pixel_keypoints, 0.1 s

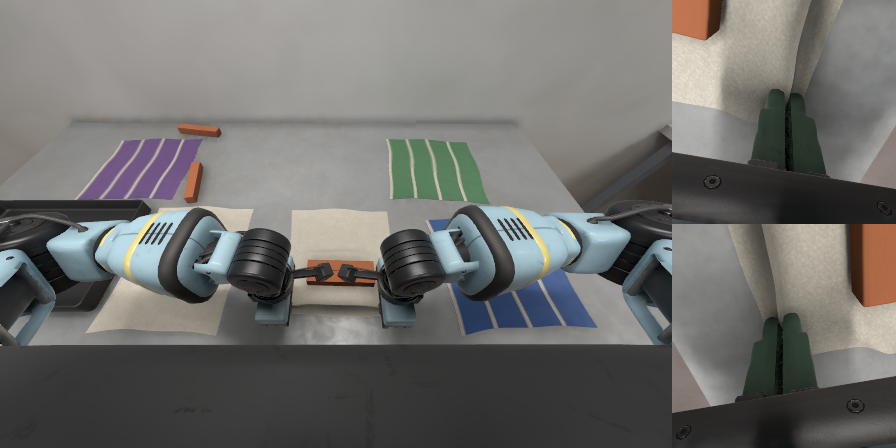R 101 174 486, 0 58 81, -1 -81 58, 2. L -104 170 488, -1 57 82, 0 82 -57, 2. Base. Head 0 55. Camera 1311, 0 -57 -82

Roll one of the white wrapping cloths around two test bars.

R559592507548629509546618502 L438589506449625508450614501 B500500500 E500500
